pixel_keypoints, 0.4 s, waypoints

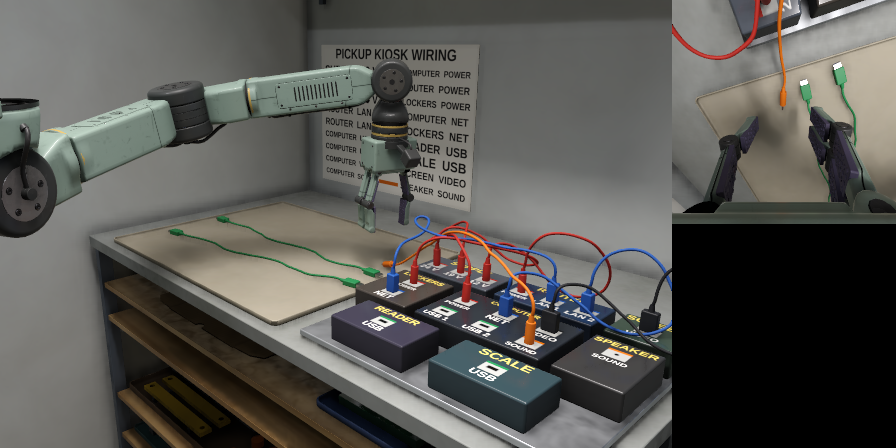R 90 -11 1126, -2 95 32, -90 13 -42, 65. Base. Camera 1207, -1 -96 -28

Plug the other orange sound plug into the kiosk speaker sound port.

R551422511563518494540522509 B500500500
